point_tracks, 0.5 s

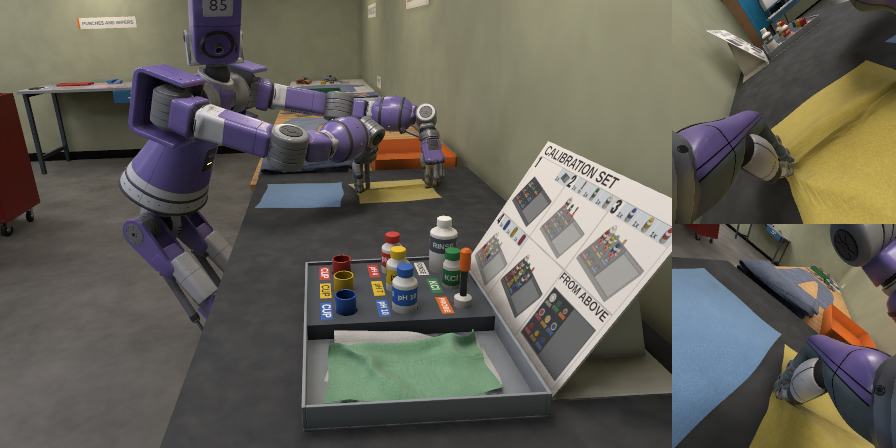R 73 -113 1588, 3 93 36, -12 -35 93, 0, tips 13 41 125, 21 47 125, 5 52 126, -13 48 122. L 295 -128 1611, 3 93 36, -11 -36 93, 0, tips 15 -40 124, 21 -50 126, 3 -47 125, -12 -47 121. Base. Camera 480, -3 -93 -36
0: (357.5, 149.4, 1.545)
1: (358.7, 188.0, 1.579)
2: (357.6, 186.2, 1.597)
3: (0.013, 0.041, 0.125)
4: (0.021, 0.047, 0.125)
5: (0.005, 0.052, 0.126)
6: (-0.013, 0.048, 0.122)
10: (429.1, 145.5, 1.567)
11: (426.8, 181.9, 1.620)
12: (428.5, 183.7, 1.601)
13: (0.015, -0.040, 0.124)
14: (0.021, -0.050, 0.126)
15: (0.003, -0.047, 0.125)
16: (-0.012, -0.047, 0.121)
base: (0.000, 0.000, 0.000)

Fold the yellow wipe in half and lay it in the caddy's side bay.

0: (357.5, 147.8, 1.543)
1: (358.5, 186.4, 1.577)
2: (357.5, 184.6, 1.595)
3: (0.021, 0.084, 0.098)
4: (0.018, 0.022, 0.111)
5: (0.005, 0.037, 0.118)
6: (-0.013, 0.047, 0.121)
10: (429.3, 143.6, 1.565)
11: (427.1, 180.0, 1.618)
12: (428.9, 181.8, 1.599)
13: (0.021, -0.082, 0.099)
14: (0.018, -0.023, 0.110)
15: (0.006, -0.035, 0.117)
